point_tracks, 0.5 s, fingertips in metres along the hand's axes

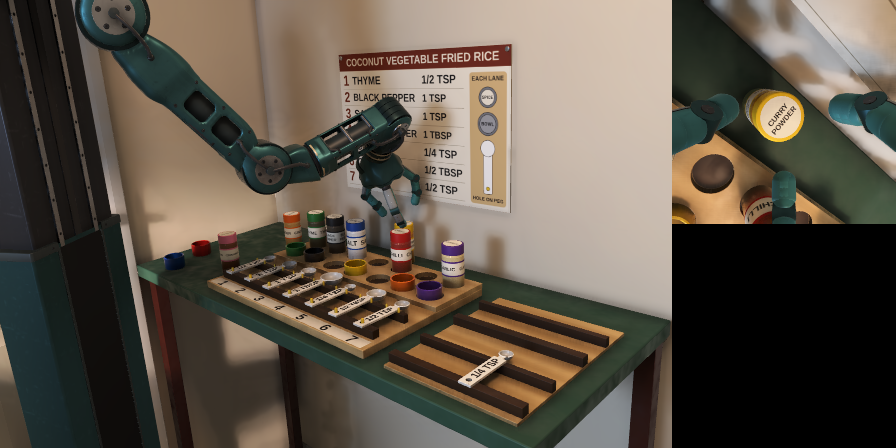R 138 -29 1322, 40 75 53, 81 -1 -59, 68, tips 0 -42 152, 37 21 153, -37 21 152. Base. Camera 479, -7 -96 -28
0: (378.5, 165.9, 1.258)
1: (381.0, 210.1, 1.348)
2: (416.0, 209.1, 1.296)
3 thumb: (0.000, -0.042, 0.152)
4 index: (0.037, 0.021, 0.153)
5 middle: (-0.037, 0.021, 0.152)
base: (0.000, 0.000, 0.000)

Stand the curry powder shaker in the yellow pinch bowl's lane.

0: (380.6, 176.2, 1.267)
1: (385.3, 219.0, 1.354)
2: (416.1, 218.4, 1.308)
3 thumb: (0.000, -0.038, 0.152)
4 index: (0.033, 0.018, 0.153)
5 middle: (-0.033, 0.019, 0.152)
